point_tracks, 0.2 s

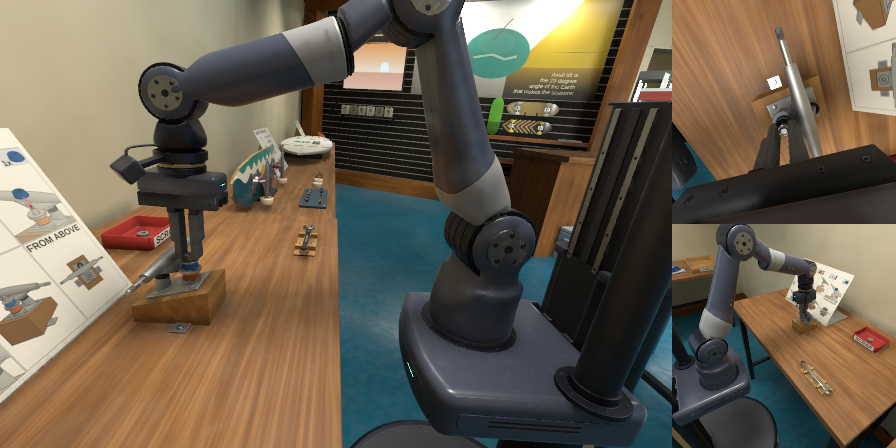R -226 40 500, -7 94 33, -100 -8 2, 13. Base. Camera 323, 7 -94 -33
0: (181.7, 171.4, 0.461)
1: (198.8, 249.9, 0.500)
2: (177.5, 248.0, 0.500)
base: (0.000, 0.000, 0.000)

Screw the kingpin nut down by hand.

0: (181.6, 171.9, 0.460)
1: (192.4, 251.3, 0.495)
2: (184.1, 247.7, 0.505)
